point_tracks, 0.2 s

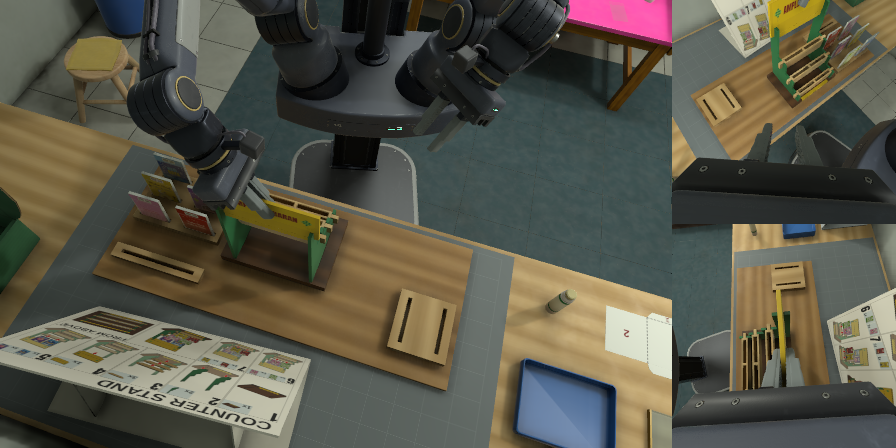R -108 -25 718, 45 56 70, -30 83 -47, 5. L 156 -147 771, -52 63 57, -50 -77 39, 31. Base. Camera 874, 5 -48 -88
0: (217.9, 157.1, 0.635)
1: (269.1, 200.8, 0.724)
2: (263.1, 213.9, 0.713)
10: (477.2, 77.6, 0.702)
11: (418.8, 125.3, 0.781)
12: (436.5, 146.3, 0.761)
base: (0.000, 0.000, 0.000)

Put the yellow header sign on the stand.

0: (218.4, 157.5, 0.635)
1: (271.0, 197.6, 0.728)
2: (261.7, 217.9, 0.710)
10: (477.1, 77.6, 0.702)
11: (418.7, 125.3, 0.781)
12: (436.5, 146.4, 0.761)
base: (0.000, 0.000, 0.001)
